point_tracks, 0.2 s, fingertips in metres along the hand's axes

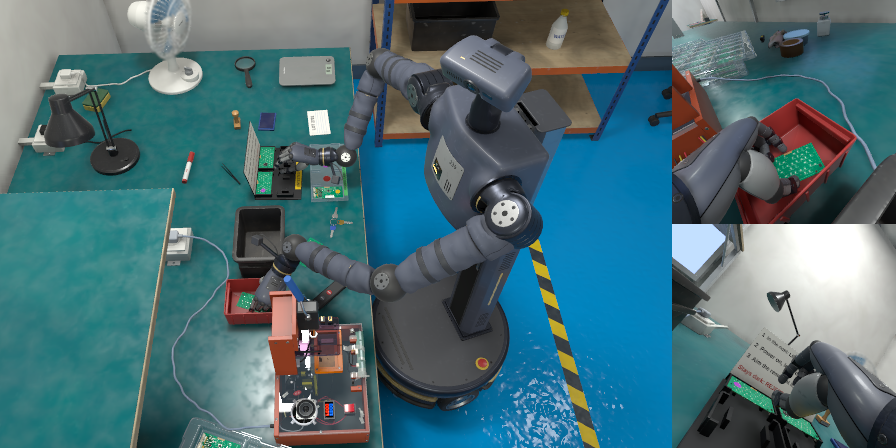R -184 -183 1953, -76 38 52, -64 -45 -62, 3, tips 15 33 124, 16 60 125, 6 43 74, -10 40 66, -21 39 59. L -233 223 1713, -40 43 81, 29 -78 56, 24, tips 15 -20 124, 15 -74 126, 6 -44 71, -10 -40 64, -22 -40 58. Base. Camera 1542, 0 -59 -81
0: (306.3, 151.7, 1.891)
1: (281.9, 169.4, 1.961)
2: (277.0, 165.9, 1.946)
3 thumb: (0.015, 0.033, 0.124)
4 index: (0.016, 0.060, 0.125)
5 middle: (0.006, 0.043, 0.074)
6 ring: (-0.010, 0.040, 0.066)
7 little: (-0.021, 0.039, 0.059)
10: (267.3, 285.2, 1.616)
11: (257.4, 293.4, 1.726)
12: (251.9, 306.1, 1.701)
13 thumb: (0.015, -0.020, 0.124)
14 index: (0.015, -0.074, 0.126)
15 middle: (0.006, -0.044, 0.071)
16 ring: (-0.010, -0.040, 0.064)
17 little: (-0.022, -0.040, 0.058)
base: (0.000, 0.000, 0.000)

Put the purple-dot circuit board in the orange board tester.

0: (306.3, 151.7, 1.891)
1: (281.9, 169.5, 1.961)
2: (277.0, 165.9, 1.946)
3 thumb: (0.015, 0.034, 0.124)
4 index: (0.015, 0.061, 0.125)
5 middle: (0.006, 0.044, 0.073)
10: (267.3, 285.3, 1.616)
11: (257.4, 293.3, 1.726)
12: (251.8, 306.3, 1.701)
15 middle: (0.006, -0.043, 0.074)
16 ring: (-0.010, -0.040, 0.065)
17 little: (-0.021, -0.040, 0.058)
